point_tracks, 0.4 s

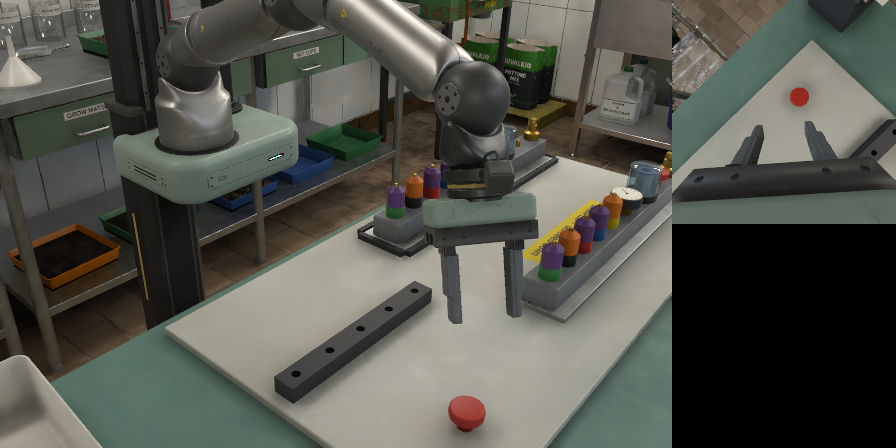R 160 91 713, 8 99 9, -99 9 -11, 55. Camera 542, 0 -88 -48
0: (477.0, 196.1, 0.701)
1: (516.6, 303.5, 0.717)
2: (449.8, 310.6, 0.708)

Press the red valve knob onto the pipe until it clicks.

0: (461.5, 259.9, 0.670)
1: (503.7, 370.7, 0.685)
2: (435.3, 380.8, 0.672)
